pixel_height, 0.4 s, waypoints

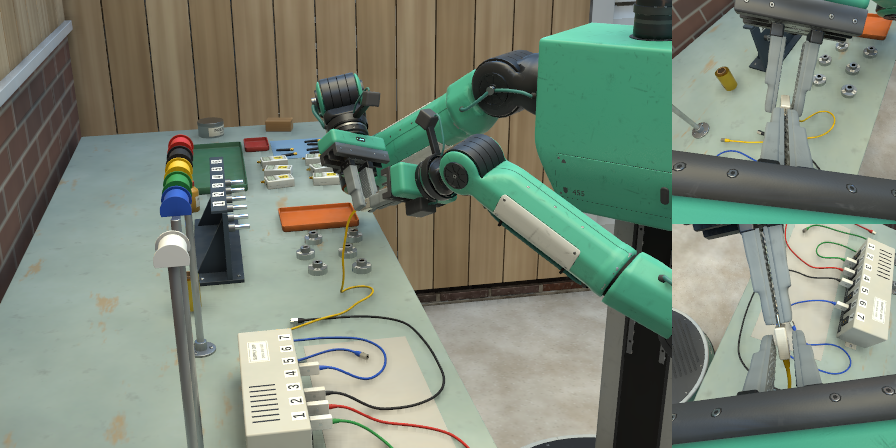R 33 481 1336, 18 69 -70, -80 -32 -51, 17. L 55 470 1310, -60 47 64, 80 33 51, 2. Camera 700, -1 36 93, 100 3 0

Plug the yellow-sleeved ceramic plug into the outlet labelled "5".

R365201220501500500483 L379200231500500500499
